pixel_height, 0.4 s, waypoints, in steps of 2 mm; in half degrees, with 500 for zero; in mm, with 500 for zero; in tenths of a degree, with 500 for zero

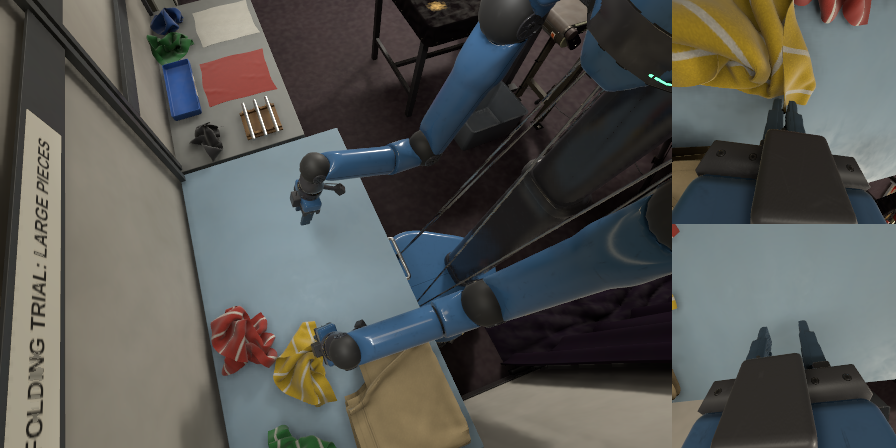R -134 866 420, -26 96 -10, -34 1 94, 41. L -83 971 68, -34 92 18, -32 -29 90, 8. Base. Camera 1826, -4 91 41, 100 4 0

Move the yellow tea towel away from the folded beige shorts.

R303211481498494503500 L318323459477503502499 B500500500
